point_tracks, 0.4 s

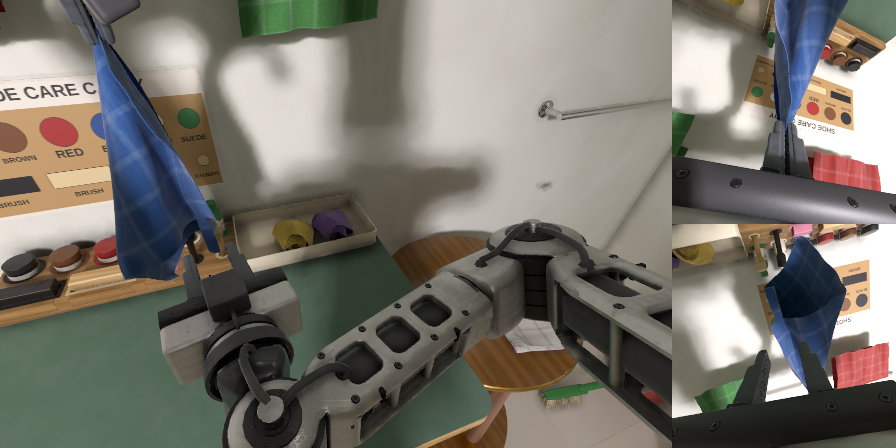R -138 41 362, -48 -48 73, -87 30 -38, 34. L -221 -182 299, -37 15 92, -87 29 -40, 2. Base. Head -10 37. Camera 1265, 0 -80 -60
0: (240.9, 340.2, 0.275)
1: (235.8, 251.8, 0.373)
2: (186.1, 268.4, 0.352)
10: (30.7, -120.2, 0.189)
11: (80.5, 26.0, 0.294)
12: (108.3, 24.9, 0.303)
base: (0.000, 0.000, 0.000)
head: (-0.173, 0.645)

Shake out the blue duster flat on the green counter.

0: (241.0, 340.1, 0.275)
1: (235.8, 251.8, 0.373)
2: (186.1, 268.3, 0.352)
10: (30.6, -120.5, 0.189)
11: (79.7, 25.8, 0.294)
12: (108.8, 24.7, 0.303)
head: (-0.173, 0.643)
